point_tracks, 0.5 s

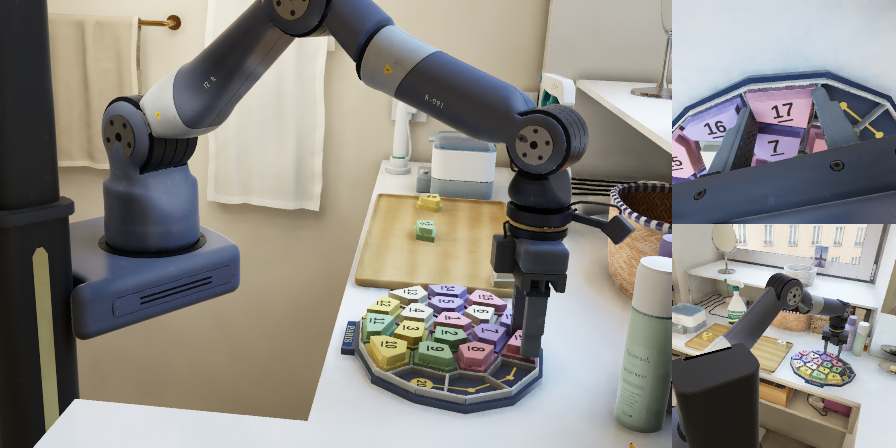R 214 125 907, -4 96 29, -3 29 -96, 50. Base. Camera 414, 4 -96 -29
0: (535.8, 232.5, 0.872)
1: (518.4, 320.9, 0.941)
2: (530.5, 347.0, 0.873)
base: (0.000, 0.000, 0.000)

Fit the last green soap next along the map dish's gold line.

0: (535.5, 234.8, 0.874)
1: (517.0, 320.4, 0.949)
2: (531.6, 352.2, 0.867)
